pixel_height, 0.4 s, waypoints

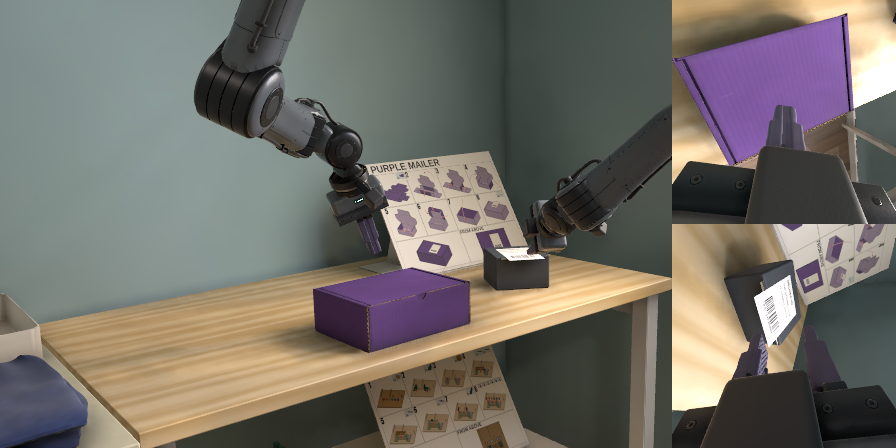R 394 321 1544, -6 42 90, -2 -91 42, 40. L 55 282 1365, 27 91 32, 93 -33 14, 0. Base. Camera 450, -1 17 98, 100 4 0

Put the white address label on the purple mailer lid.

R524251089 L372244168500500500501 B500500500
